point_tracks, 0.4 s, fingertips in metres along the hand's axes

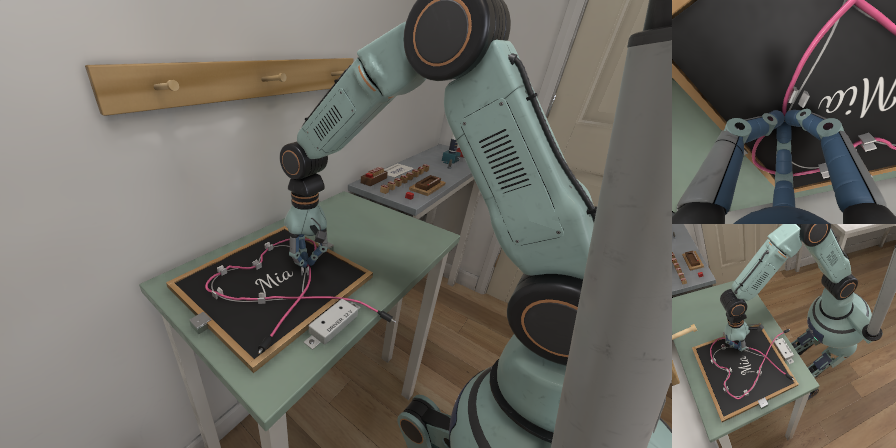R -71 85 775, -2 87 49, -100 -7 7, 3, tips 0 -9 147, 8 5 147, -9 5 147. Base. Camera 1271, 3 -87 -50
0: (304.5, 214.5, 0.716)
1: (310.4, 258.7, 0.774)
2: (301.0, 258.0, 0.776)
3 thumb: (0.000, -0.009, 0.147)
4 index: (0.008, 0.005, 0.147)
5 middle: (-0.009, 0.005, 0.147)
base: (0.000, 0.000, 0.000)

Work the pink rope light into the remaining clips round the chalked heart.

0: (304.8, 215.9, 0.717)
1: (310.1, 260.0, 0.776)
2: (302.0, 259.4, 0.777)
3 thumb: (0.000, -0.005, 0.147)
4 index: (0.001, 0.001, 0.147)
5 middle: (-0.001, 0.001, 0.147)
